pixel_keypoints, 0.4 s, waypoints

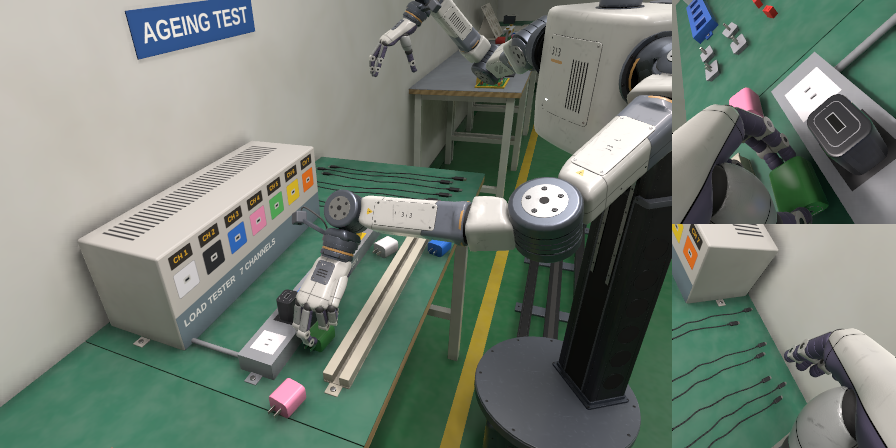R 171 -451 1330, 7 87 48, -99 14 -10, 96, tips 15 -12 123, 21 106 124, 4 106 125, -13 107 122, -28 104 102. L -34 191 838, 6 87 49, 53 -44 72, 41, tips 15 -19 124, 23 -74 125, 6 -75 125, -9 -40 60, -21 -39 55. Base. Camera 608, -7 -87 -49

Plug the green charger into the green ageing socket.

R557204500 L475553487487624482473647495t501482496i499510498m500510497r500499497l500499497 B500500500
